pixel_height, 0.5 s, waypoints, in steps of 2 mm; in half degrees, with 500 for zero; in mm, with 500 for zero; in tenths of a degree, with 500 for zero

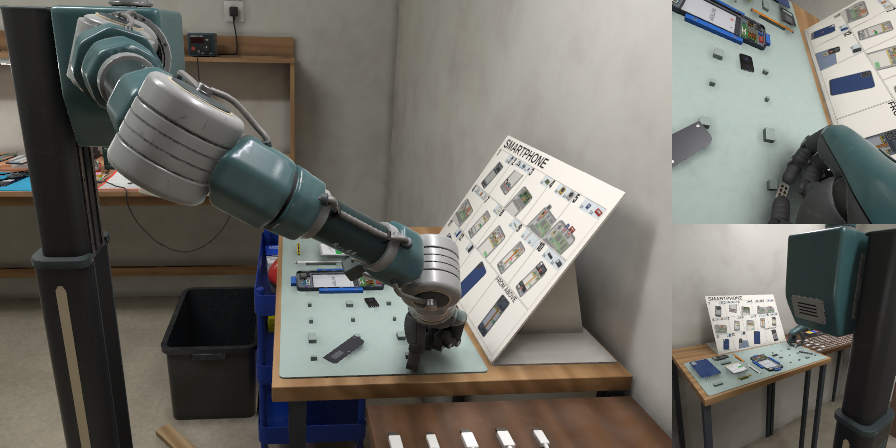R 132 457 686, -5 100 2, 38 0 93, 5, tips 18 32 106, 18 61 108, 6 43 71, -9 40 64, -21 39 57. Base. Camera 1306, 1 33 94, 100 -2 0

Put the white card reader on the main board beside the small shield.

R406334434500524499495t500503499i500497499m500500495r500500495l500501497 B500500500
